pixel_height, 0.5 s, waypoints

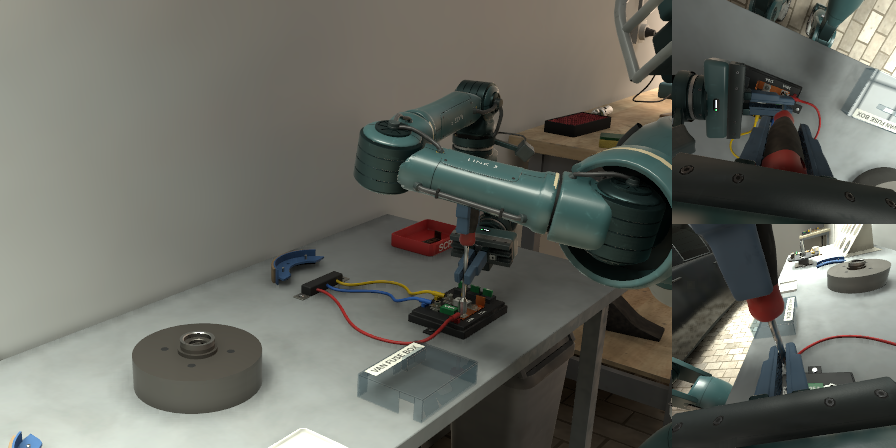R 233 550 1406, -46 30 -84, -88 0 48, 7. L 233 457 1409, 0 100 0, -51 0 -86, 33. Base. Camera 652, 1 31 95, 100 -2 0

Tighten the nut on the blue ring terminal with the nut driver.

R463274102500500500517 L467222195500497500467 B500500500
